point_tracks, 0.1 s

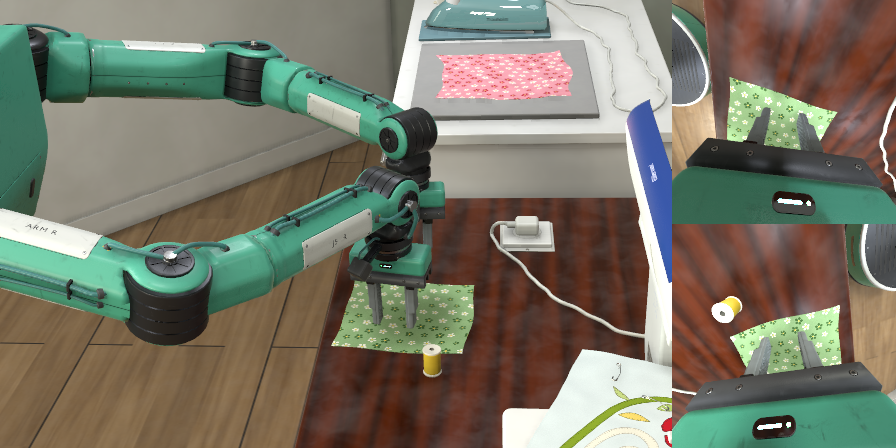R 87 137 1662, 8 85 53, -95 -10 31, 40. L 121 52 1811, 5 92 39, 100 -3 -7, 40. Camera 949, -7 -88 -46
0: (388.8, 247.8, 1.599)
1: (413.2, 317.8, 1.653)
2: (374.0, 312.8, 1.672)
10: (408.0, 186.0, 1.765)
11: (428.6, 254.9, 1.809)
12: (391.5, 255.7, 1.813)

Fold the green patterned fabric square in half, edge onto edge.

0: (389.9, 258.9, 1.610)
1: (414.7, 326.4, 1.667)
2: (374.8, 323.9, 1.680)
10: (409.0, 195.6, 1.771)
11: (429.2, 265.0, 1.812)
12: (392.5, 263.9, 1.823)
